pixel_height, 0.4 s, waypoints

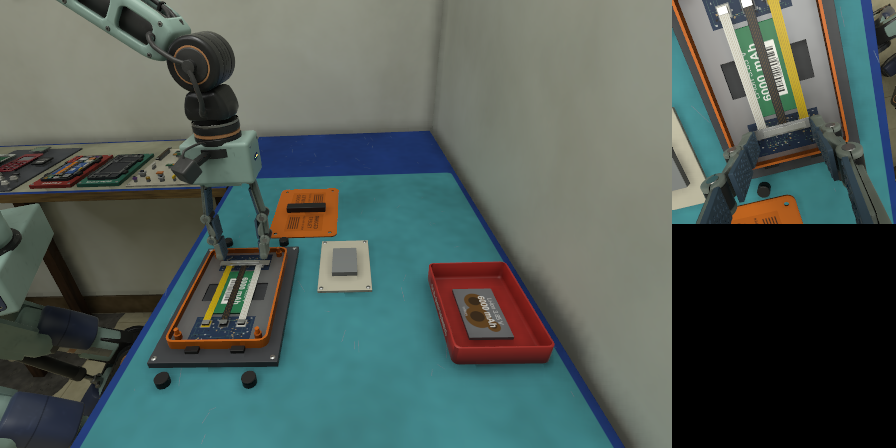R -170 344 517, 1 100 0, -100 1 3, 58. Base. Camera 400, -2 52 86, 100 4 0

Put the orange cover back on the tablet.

R271212064500500500540 B500500500
